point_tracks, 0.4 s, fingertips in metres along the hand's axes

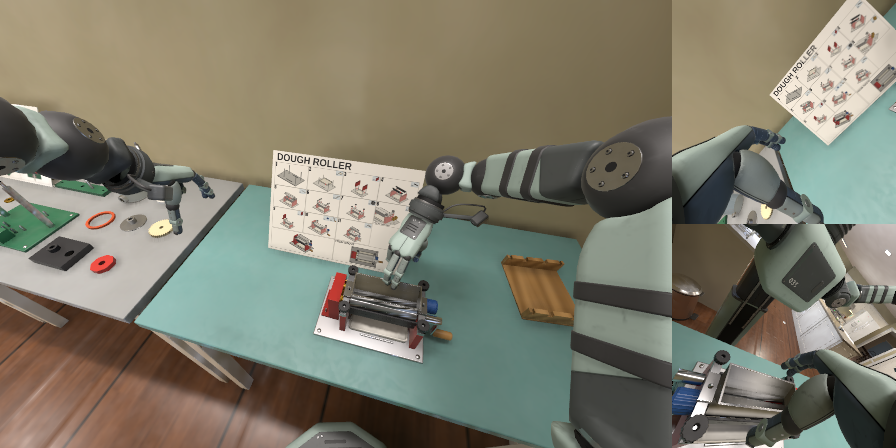R 140 94 507, 0 76 65, -71 45 -54, 78, tips 12 -6 104, 20 85 105, 5 84 106, -8 34 55. L -262 -26 454, 0 70 71, -16 70 -69, 81, tips 12 9 104, 20 -88 105, 5 -88 106, -8 -34 55. Base. Camera 1479, 0 -70 -72
0: (415.7, 224.6, 0.429)
1: (416.0, 256.4, 0.533)
2: (389.0, 282.8, 0.481)
3 thumb: (0.012, -0.006, 0.104)
4 index: (0.020, 0.085, 0.105)
5 middle: (0.005, 0.084, 0.106)
6 ring: (-0.008, 0.034, 0.055)
10: (159.7, 149.5, 0.368)
11: (176.0, 228.6, 0.419)
12: (206.9, 192.1, 0.489)
13 thumb: (0.012, 0.009, 0.104)
14 index: (0.020, -0.088, 0.105)
15 middle: (0.005, -0.088, 0.106)
16 ring: (-0.008, -0.034, 0.055)
base: (0.000, 0.000, 0.000)

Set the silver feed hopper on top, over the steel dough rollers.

0: (439.4, 205.8, 0.412)
1: (445.2, 250.0, 0.499)
2: (399.1, 256.3, 0.487)
4 index: (0.020, 0.084, 0.105)
5 middle: (0.005, 0.084, 0.105)
10: (159.6, 149.5, 0.368)
11: (175.9, 228.7, 0.419)
12: (206.8, 192.1, 0.489)
